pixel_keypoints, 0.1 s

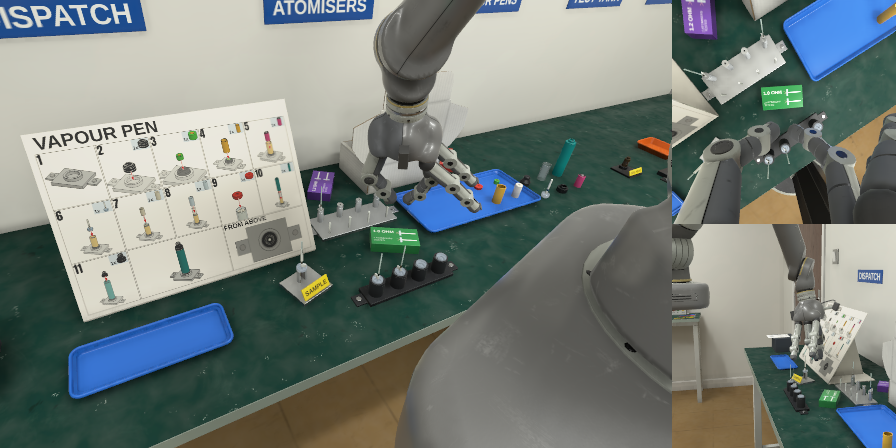R 115 -54 724, 7 63 77, 99 6 -14, 10, tips 0 -18 176, 30 125 157, 0 15 178, -30 124 157. Camera 1354, 6 -79 -61

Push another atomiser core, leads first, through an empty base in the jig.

R566361541552437536566437542t500500500i500500500m500500500r500500500
